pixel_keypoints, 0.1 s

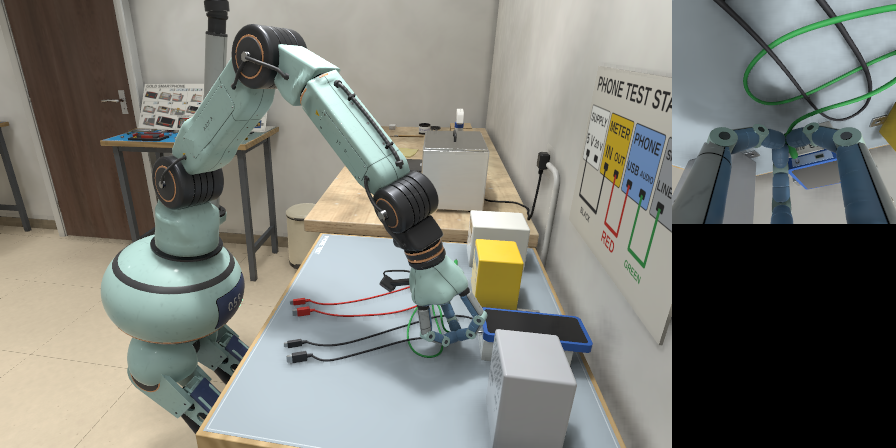R 202 188 733, 39 88 27, 81 -47 34, 2, tips 0 -8 132, 9 7 133, -8 0 131. Base. Camera 489, -2 -93 -38

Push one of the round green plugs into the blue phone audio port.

R601573495617671500624663498t500506496i488492490m511498493
